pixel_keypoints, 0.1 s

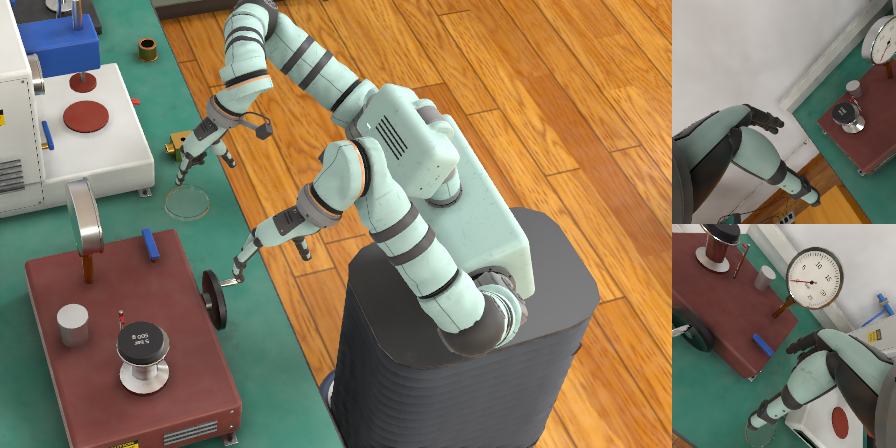R -228 -91 1954, 2 61 79, -92 32 -23, 60, tips 12 -10 103, 13 89 104, 6 37 62. L -88 54 1556, -10 65 75, 93 -22 31, 81, tips 13 10 103, 18 -89 104, 3 -89 105. Camera 1685, 10 -65 -75

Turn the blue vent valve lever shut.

R362349499394408499348430499t500500500i499500500m500500500 L442472500
